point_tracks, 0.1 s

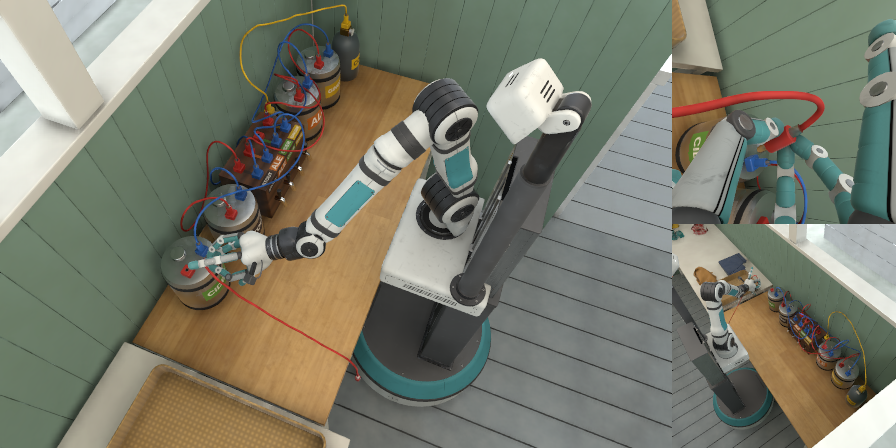R -295 90 1156, -95 22 24, -14 -94 32, 13, tips 0 -14 146, 103 -33 138, 7 13 145, -7 13 146, -112 -36 129. Base. Camera 1395, 0 -51 -86
0: (258.3, 250.0, 1.127)
1: (213.6, 266.7, 1.150)
2: (212.9, 253.7, 1.161)
3: (0.000, -0.014, 0.146)
4: (0.103, -0.033, 0.138)
5: (0.007, 0.013, 0.145)
6: (-0.007, 0.013, 0.146)
7: (-0.112, -0.036, 0.129)
base: (0.000, 0.000, 0.000)

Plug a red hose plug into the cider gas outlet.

0: (240.9, 257.0, 1.149)
1: (193.2, 263.6, 1.165)
2: (196.7, 249.0, 1.182)
3: (0.000, 0.020, 0.118)
5: (-0.009, -0.013, 0.123)
6: (0.008, -0.015, 0.123)
